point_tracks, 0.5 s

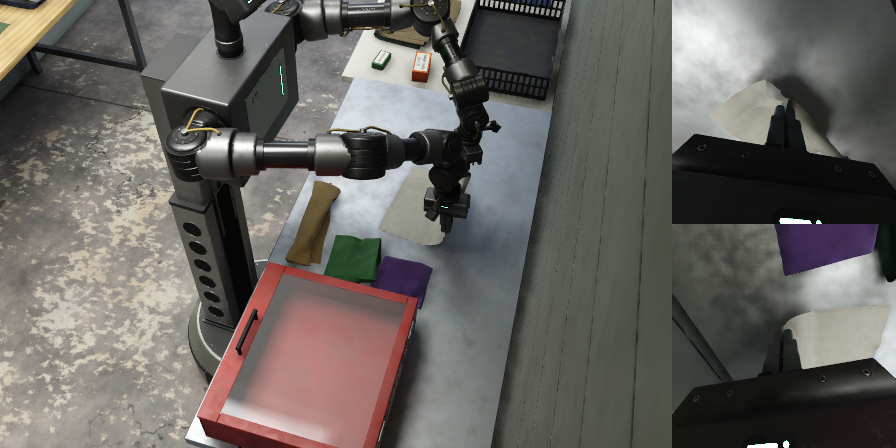R 292 9 1852, 10 65 75, -94 -19 29, 2. L 362 -148 1981, 3 67 74, 21 72 -66, 2. Base. Camera 1545, -3 -64 -77
0: (446.2, 195.4, 1.762)
1: (449.2, 227.1, 1.849)
2: (441.1, 225.5, 1.856)
10: (467.4, 138.7, 1.891)
11: (463.9, 173.4, 1.973)
12: (461.3, 168.2, 1.988)
base: (0.000, 0.000, 0.000)

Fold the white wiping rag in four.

0: (448.0, 195.6, 1.761)
1: (451.1, 227.3, 1.847)
2: (443.4, 225.9, 1.853)
10: (468.9, 139.0, 1.890)
11: (465.6, 173.6, 1.972)
12: (463.2, 168.8, 1.985)
